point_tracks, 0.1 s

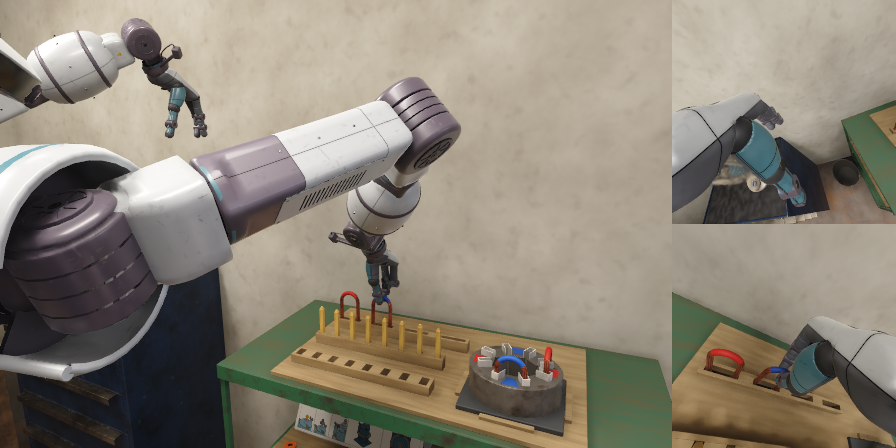R 129 203 1255, 2 98 21, 62 -18 77, 0, tips 22 47 153, 24 72 154, 9 54 91. L -414 -256 1240, 3 98 20, -30 20 -93, 119, tips 21 14 152, 30 -130 154, 6 -130 154. Base. Camera 582, -3 -98 -20
0: (381.1, 254.5, 1.229)
1: (379.1, 296.9, 1.247)
2: (383.0, 294.7, 1.262)
3: (0.022, 0.047, 0.153)
4: (0.024, 0.072, 0.154)
5: (0.009, 0.054, 0.091)
10: (181.2, 85.2, 1.215)
11: (169.1, 130.7, 1.175)
12: (200.0, 130.2, 1.304)
13: (0.021, 0.014, 0.152)
14: (0.030, -0.130, 0.154)
15: (0.006, -0.130, 0.154)
base: (0.000, 0.000, 0.000)

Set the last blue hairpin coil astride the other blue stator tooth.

0: (381.1, 246.0, 1.224)
1: (379.1, 288.7, 1.242)
2: (382.9, 286.6, 1.257)
3: (0.022, 0.052, 0.152)
4: (0.025, 0.067, 0.153)
5: (0.009, 0.054, 0.087)
10: (180.9, 84.9, 1.214)
11: (168.8, 130.4, 1.174)
12: (199.7, 129.9, 1.303)
